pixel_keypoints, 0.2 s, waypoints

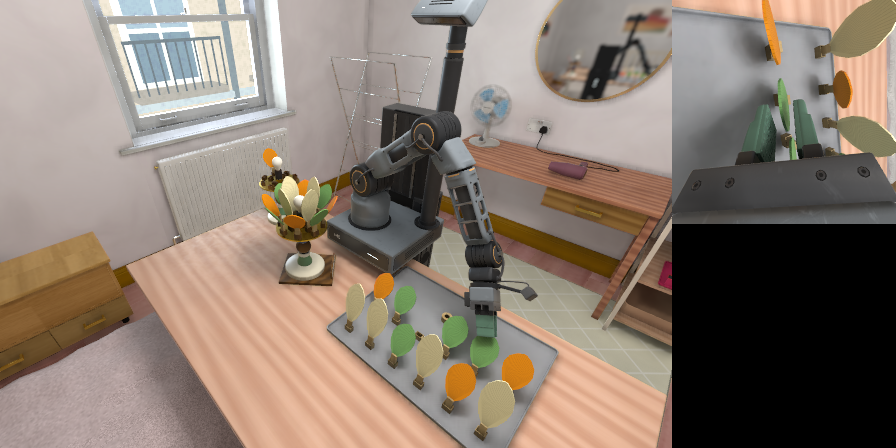R 369 263 807, -6 97 -23, -57 -22 -79, 22. Base. Camera 1573, -1 -84 -54

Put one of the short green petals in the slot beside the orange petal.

R647599493650672493647674493 B500500500
